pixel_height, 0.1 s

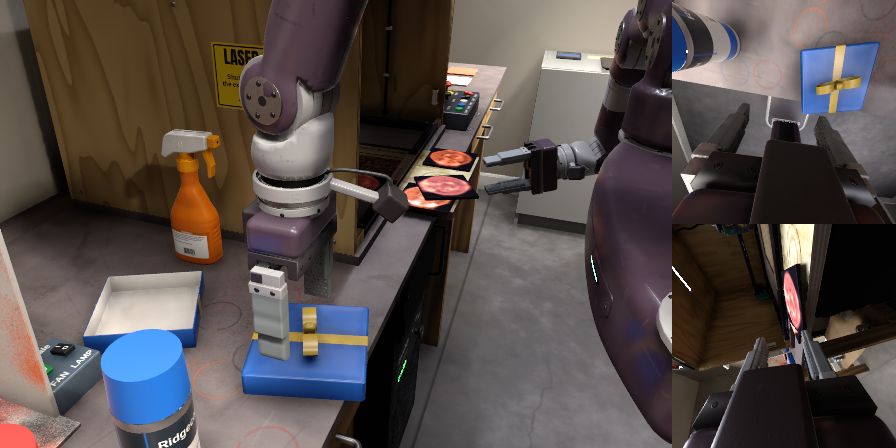R 309 434 1008, -98 19 -5, 19 98 1, 50. L -37 342 447, 0 100 0, 36 0 93, 94. Camera 501, 0 47 88, 100 -1 0

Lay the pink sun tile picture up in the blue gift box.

R489184045500497512500 L296312159
